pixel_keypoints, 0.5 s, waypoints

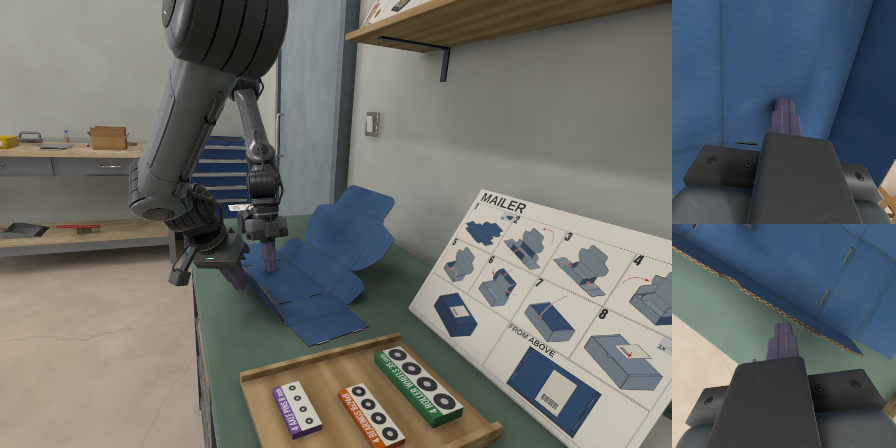R -195 118 739, 24 69 68, 95 -2 -31, 0. L -168 108 923, 7 99 9, -85 10 -52, 0. Base. Camera 395, 6 -96 -29

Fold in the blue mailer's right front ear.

R408568422415631423425626439 L428495500429565501436563501 B500500500
